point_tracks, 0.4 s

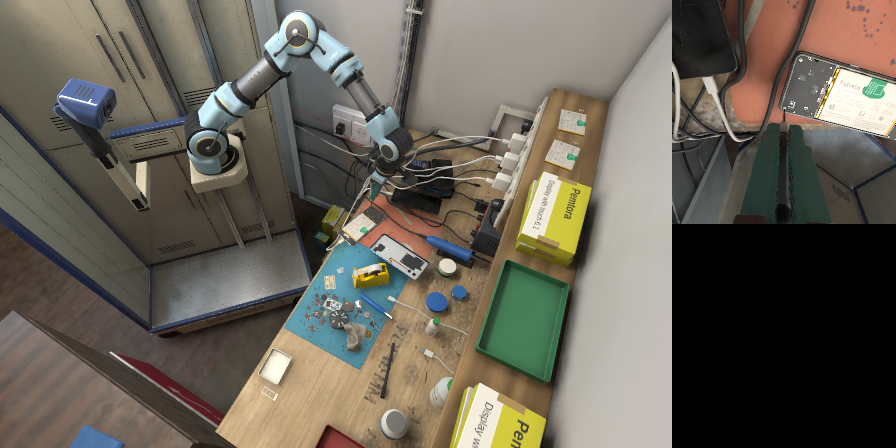R 123 -92 1159, -14 47 87, -59 67 -46, 7. Camera 970, -3 -58 -82
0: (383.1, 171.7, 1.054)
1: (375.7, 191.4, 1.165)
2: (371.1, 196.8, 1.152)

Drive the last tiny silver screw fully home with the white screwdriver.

0: (378.3, 174.8, 1.050)
1: (375.1, 194.2, 1.161)
2: (369.4, 196.0, 1.157)
